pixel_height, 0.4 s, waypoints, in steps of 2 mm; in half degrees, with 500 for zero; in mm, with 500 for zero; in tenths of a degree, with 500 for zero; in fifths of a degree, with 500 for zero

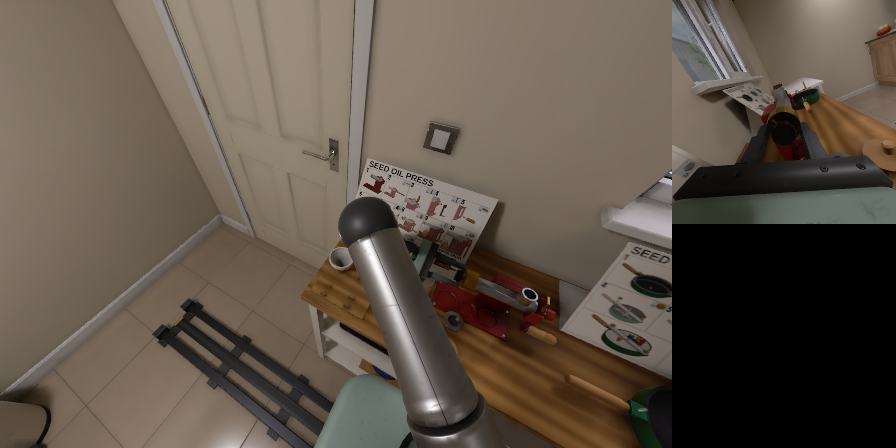R 338 618 349, 86 0 -50, -47 33 -82, 44. Base. Head 29 49. Camera 1588, 0 75 66, 100 0 0

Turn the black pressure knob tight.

R457274485408500554500 B500500500
